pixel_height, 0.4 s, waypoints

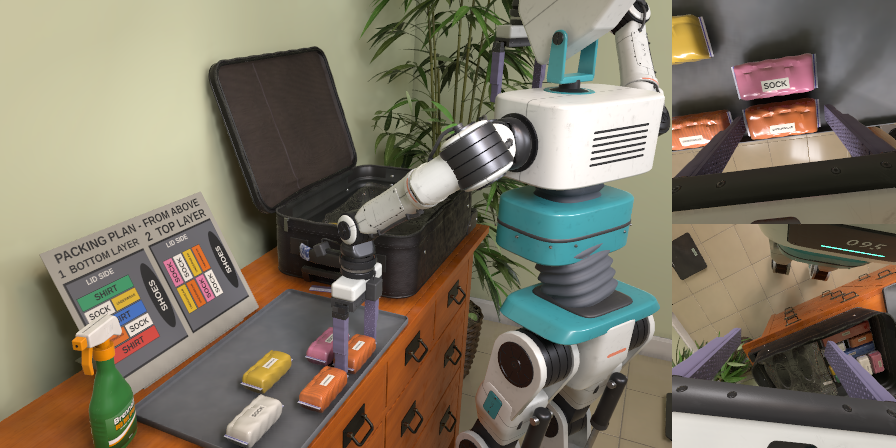R 445 235 1544, 0 100 0, -86 0 -51, 128. L 39 656 1056, 0 100 0, 46 0 89, 121. Base. Camera 687, 0 35 94, 100 0 0

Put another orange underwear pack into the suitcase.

L355348032500500500458 B500500500
